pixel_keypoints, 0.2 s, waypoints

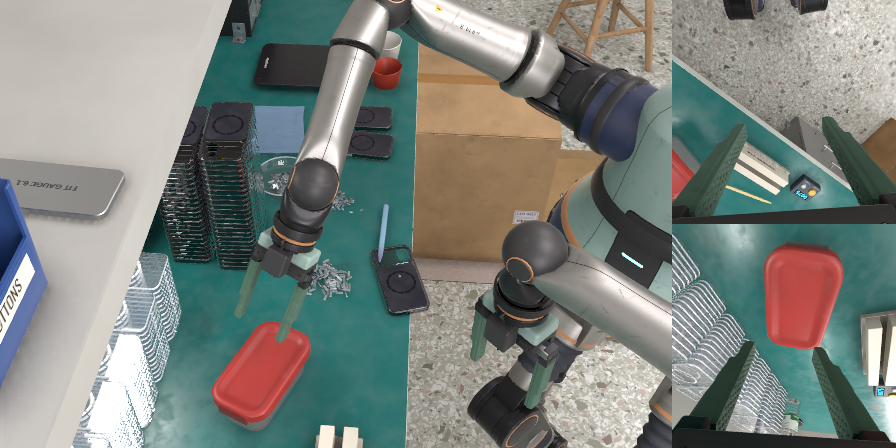R -108 141 1137, -34 85 40, 85 46 -25, 61. L 213 189 984, 2 70 71, 64 54 -55, 80. Camera 1071, -2 -70 -71

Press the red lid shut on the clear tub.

R470507493416588496474637491 L681635500
